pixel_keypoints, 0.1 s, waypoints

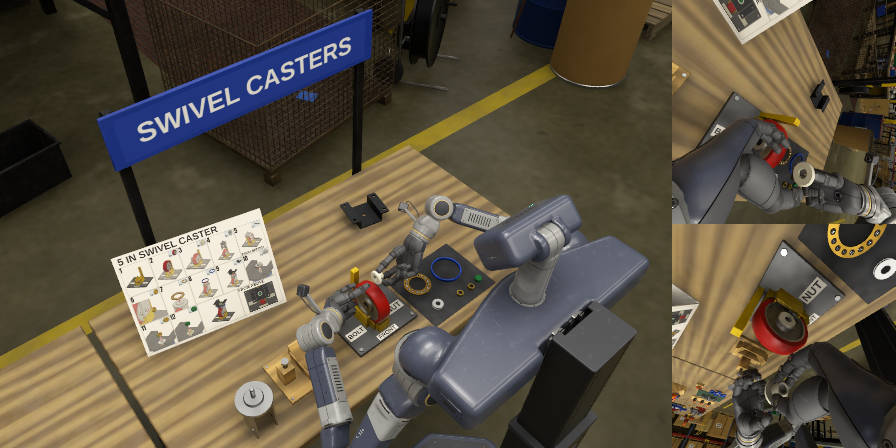R 120 133 1623, -78 46 -43, 12 78 61, 13, tips 16 34 124, 24 61 125, 6 62 125, -10 43 56, -22 42 51. L 60 168 1591, 78 -46 43, 40 -17 -90, 55, tips 15 -12 124, 24 -82 125, 7 -82 125, -10 -40 66, -22 -40 59. Base. Camera 1472, -1 -70 -72

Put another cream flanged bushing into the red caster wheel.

R576541500543568502544577498t501513495i499493498m501494498r500500500l500500500 L486630500529597503515592497t500500500i500500500m500500500r500500500l500500500 B501500500
